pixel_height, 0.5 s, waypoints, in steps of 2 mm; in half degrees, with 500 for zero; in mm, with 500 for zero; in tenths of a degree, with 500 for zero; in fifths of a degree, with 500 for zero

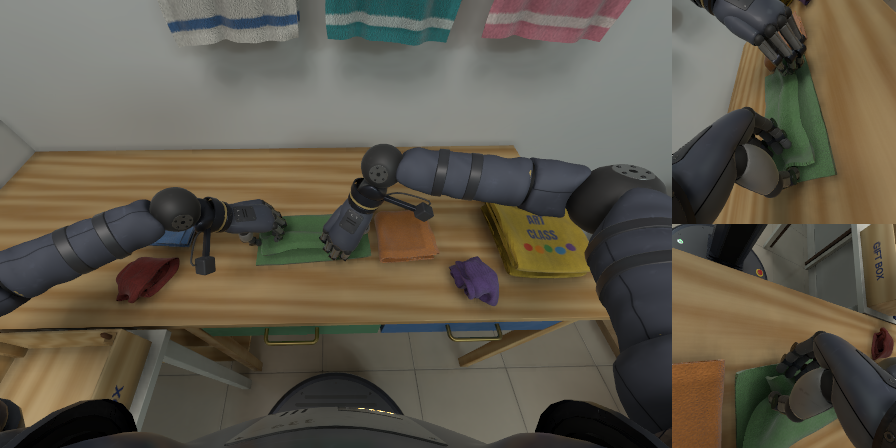R 31 536 329, 0 94 35, -57 28 -77, 26, tips 15 26 124, 21 67 125, 4 68 125, -12 68 121, -28 70 109. L -160 541 344, -1 98 20, -94 6 -35, 26, tips 15 -26 124, 21 -68 125, 4 -68 125, -12 -68 122, -28 -69 109. Base. Head 0 54. Camera 1355, 0 81 58, 100 0 0

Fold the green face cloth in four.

R355233433488523506514t500493500i500507500m500507500r500507500l500507500 L259228431492510499514t500507500i500493500m500493500r500493500l500493500
